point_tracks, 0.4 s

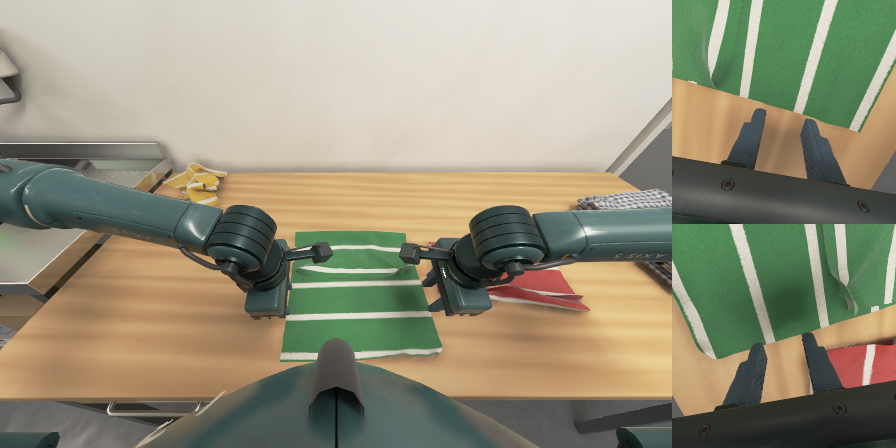R 182 134 440, -6 56 82, -2 -83 56, 36. L -96 138 434, 4 58 81, 4 81 -58, 36. Base. Head 0 43. Camera 1282, 0 -73 -68
0: (463.6, 268.2, 0.341)
1: (435.1, 309.1, 0.424)
2: (427.5, 279.4, 0.456)
10: (265.2, 269.9, 0.337)
11: (282.3, 312.4, 0.418)
12: (285.1, 282.5, 0.450)
base: (0.000, 0.000, 0.000)
head: (0.001, 0.752)

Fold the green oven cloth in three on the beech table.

0: (466.6, 295.3, 0.315)
1: (444.3, 347.3, 0.380)
2: (433.0, 313.5, 0.420)
10: (266.0, 298.4, 0.309)
11: (277.7, 352.4, 0.372)
12: (282.2, 318.0, 0.412)
